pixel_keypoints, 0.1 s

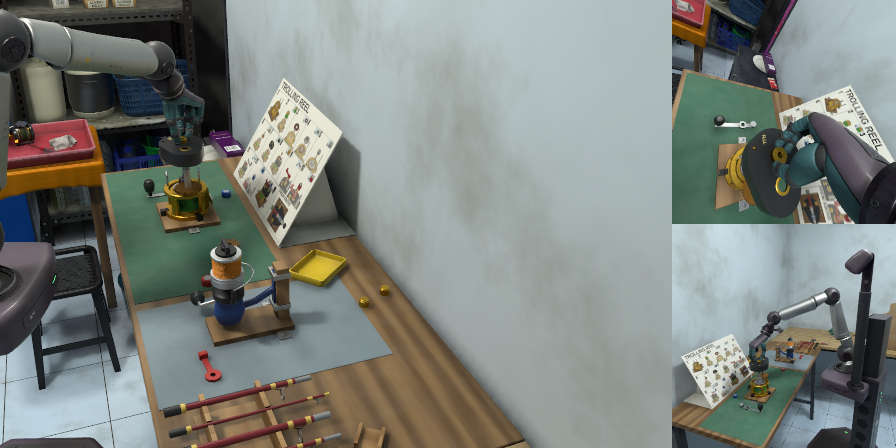R -359 -203 1568, -3 88 48, 22 -46 86, 18, tips 15 30 124, 25 63 126, 6 63 125, -10 43 56, -22 41 51. Base. Camera 794, 3 -88 -48

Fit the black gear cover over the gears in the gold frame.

R342306506344383510348377502t504528489i497484495m499488495r500500500l500500500
